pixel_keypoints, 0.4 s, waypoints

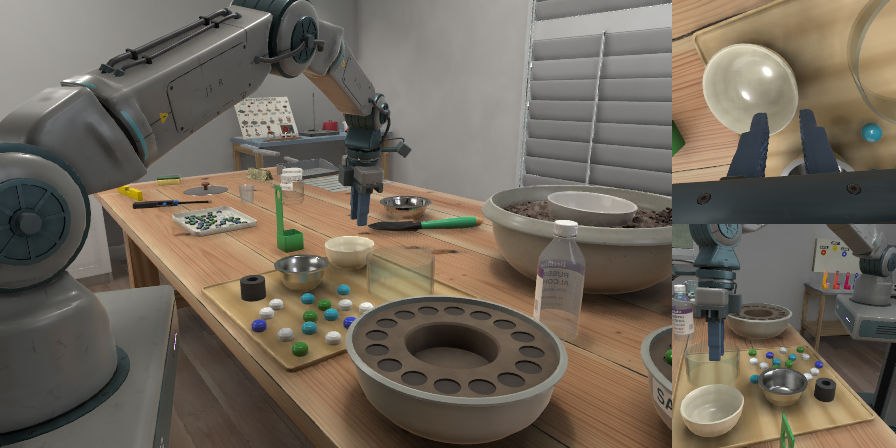R 48 -15 1051, -4 90 42, 35 41 -84, 24. Camera 398, -2 -96 -27

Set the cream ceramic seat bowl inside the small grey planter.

R525459519
